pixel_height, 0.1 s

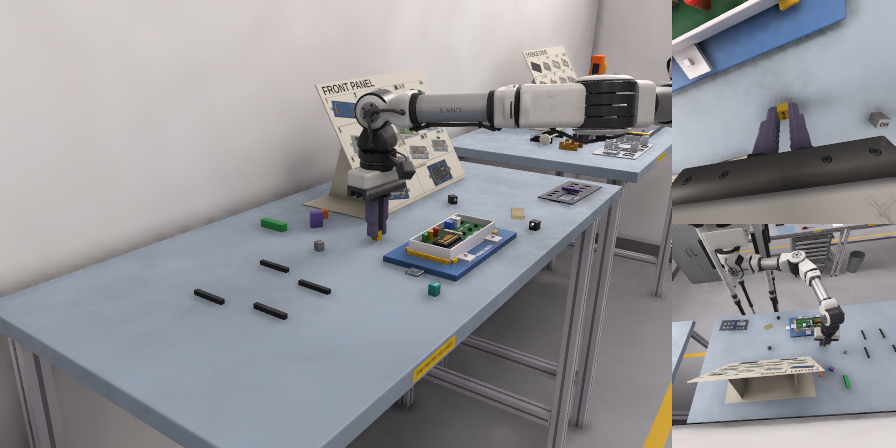R 75 394 1079, 1 100 1, -70 2 -71, 13. Base. Camera 416, 0 34 94, 100 0 0

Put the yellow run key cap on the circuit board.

R376225027500500500487 B500500500
